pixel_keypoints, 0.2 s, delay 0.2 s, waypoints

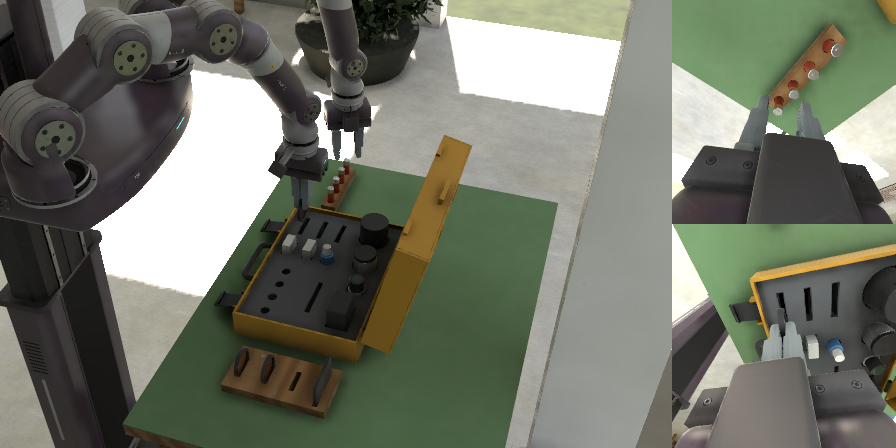R -67 -47 1720, 0 77 63, 95 20 -24, 6. L 25 -161 1886, 0 78 63, -98 12 -14, 37. Base. Camera 1177, 0 -77 -64

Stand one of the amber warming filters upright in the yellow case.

R464391504462463504471465505 L511319517498389516523385516 B500500500
